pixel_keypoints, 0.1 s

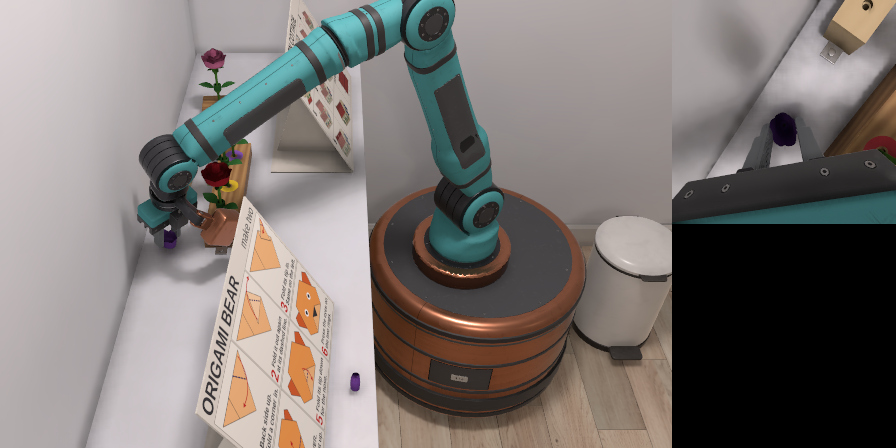R -345 24 1484, -19 59 78, 68 -50 54, 32. Base. Camera 1048, 0 -74 -67

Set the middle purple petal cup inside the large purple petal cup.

R330449489321513491339496489 B500500500
